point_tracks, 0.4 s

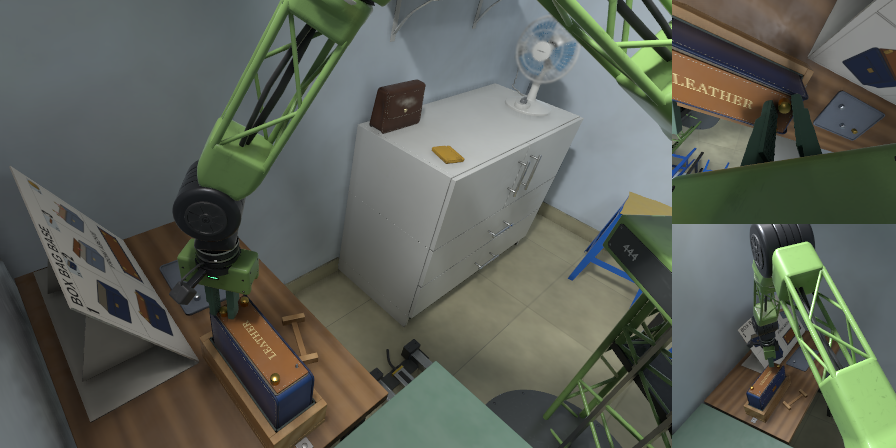R -191 154 716, -10 78 62, -98 -19 9, 21. Base. Camera 730, 9 -78 -62
0: (218.3, 262.2, 0.642)
1: (235.0, 315.1, 0.714)
2: (212.4, 310.1, 0.718)
base: (0.000, 0.000, 0.000)

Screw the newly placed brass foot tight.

0: (218.5, 262.1, 0.642)
1: (235.4, 309.0, 0.725)
2: (211.8, 316.2, 0.708)
